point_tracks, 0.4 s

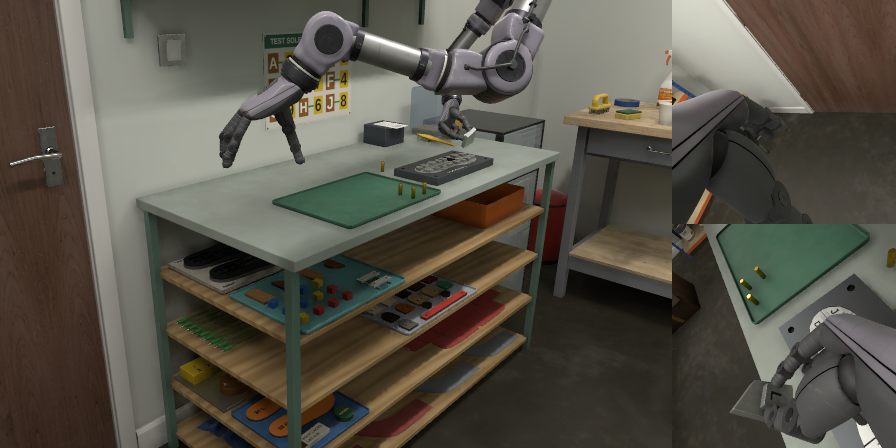R 399 -276 1903, 56 68 -47, -79 61 -4, 8, tips 15 29 125, 22 61 126, 5 45 63, -12 43 55, -28 40 51. L -120 -112 1026, -1 94 35, 100 -1 5, 96, tips 15 12 123, 26 -105 124, 5 -106 125, -16 -106 122, -40 -102 103. Base. Camera 1389, 1 -94 -35
0: (438.8, 111.3, 1.960)
1: (466.8, 131.5, 1.904)
2: (459.7, 137.1, 1.902)
3: (0.015, 0.029, 0.125)
4: (0.022, 0.061, 0.126)
5: (0.005, 0.045, 0.063)
6: (-0.012, 0.043, 0.055)
7: (-0.028, 0.040, 0.051)
10: (261.0, 83.9, 0.984)
11: (298.0, 156.4, 1.029)
12: (228.6, 156.6, 1.023)
13: (0.015, 0.012, 0.123)
14: (0.026, -0.105, 0.124)
15: (0.005, -0.106, 0.125)
16: (-0.016, -0.106, 0.122)
17: (-0.040, -0.102, 0.103)
base: (0.000, 0.000, 0.000)

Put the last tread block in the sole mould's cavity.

0: (443.6, 104.7, 1.974)
1: (465.1, 132.8, 1.935)
2: (459.6, 135.0, 1.931)
3: (0.017, 0.038, 0.122)
4: (0.021, 0.051, 0.123)
10: (261.0, 83.8, 0.984)
11: (298.0, 156.3, 1.029)
12: (228.5, 156.6, 1.023)
